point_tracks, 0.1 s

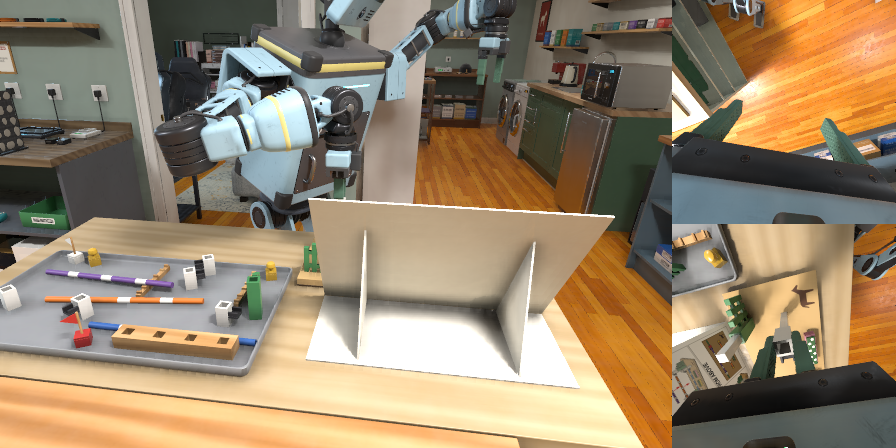R 8 -49 940, -1 92 40, 13 -39 91, 22. L 481 -454 1341, -1 92 40, 67 -28 68, 110. Base. Camera 1339, 1 -92 -40
0: (339.5, 147.2, 0.892)
1: (337.4, 204.4, 0.920)
2: (339.7, 197.8, 0.959)
10: (494.1, 37.1, 1.293)
11: (496.6, 77.6, 1.385)
12: (478.8, 79.8, 1.297)
base: (0.000, 0.000, 0.000)

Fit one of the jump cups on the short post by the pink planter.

0: (339.4, 151.9, 0.896)
1: (338.0, 206.9, 0.934)
2: (339.1, 203.6, 0.953)
